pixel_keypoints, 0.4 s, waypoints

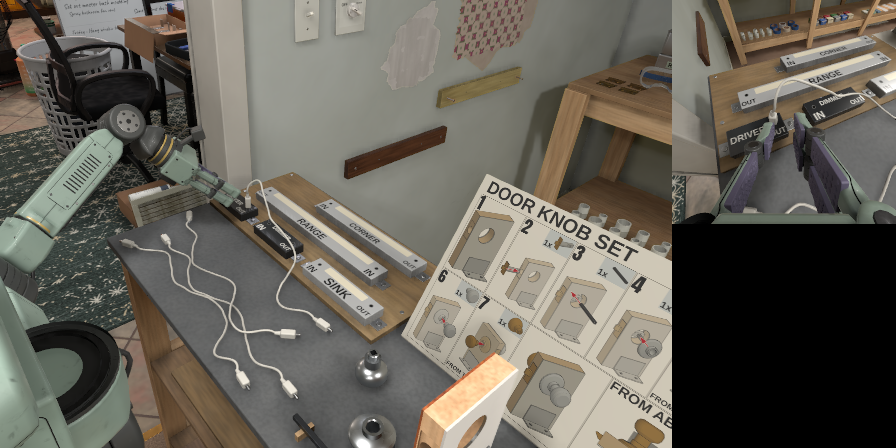R -234 -71 1100, 68 46 57, 29 55 -78, 24. Base. Camera 659, 4 -83 -56

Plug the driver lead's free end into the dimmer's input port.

R369418421399461447410475451 B500500500
